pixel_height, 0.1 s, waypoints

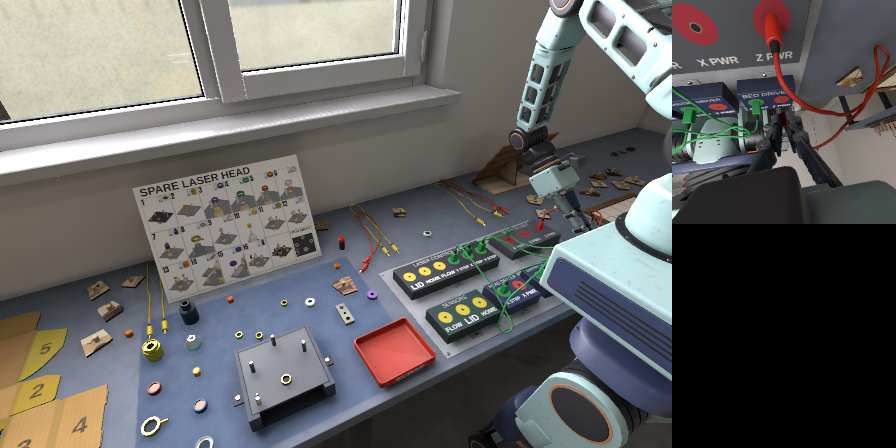R 593 505 653, 39 66 -64, 82 6 57, 9. Base. Camera 587, -2 57 82, 100 4 0

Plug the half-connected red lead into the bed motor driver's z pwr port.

R587237071504501493491 B500500500
